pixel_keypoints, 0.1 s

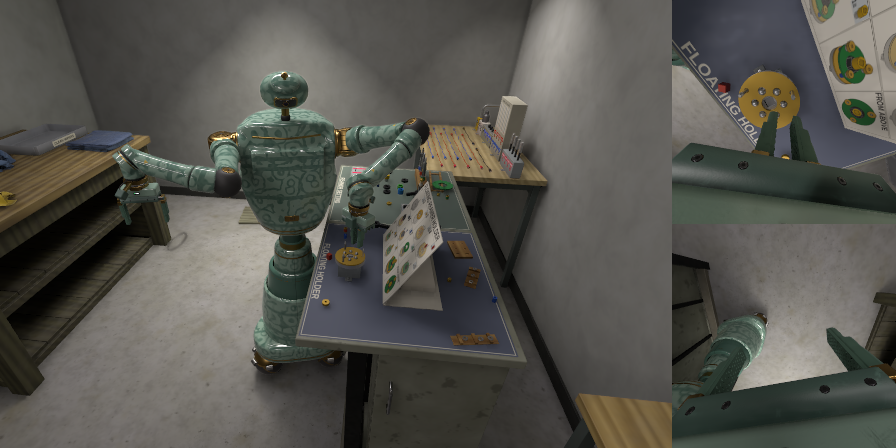R -624 -16 1210, -1 85 52, -99 7 -14, 110. L 73 63 1262, -1 85 52, 68 39 -62, 18. Base. Camera 849, 1 -85 -52

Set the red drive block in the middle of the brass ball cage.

R303442500 L521481499524529499516522499
